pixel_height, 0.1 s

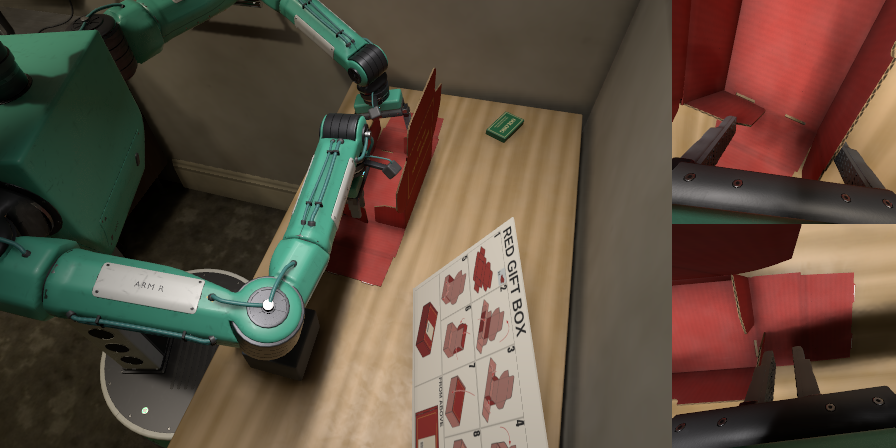R -19 798 638, 7 100 -4, -28 -2 -96, 20. L 63 839 903, 23 97 -5, -95 23 20, 104. Base. Camera 905, -7 80 60, 100 8 0

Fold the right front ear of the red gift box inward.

R357232097501504504497 L387135060501500503499 B500500500
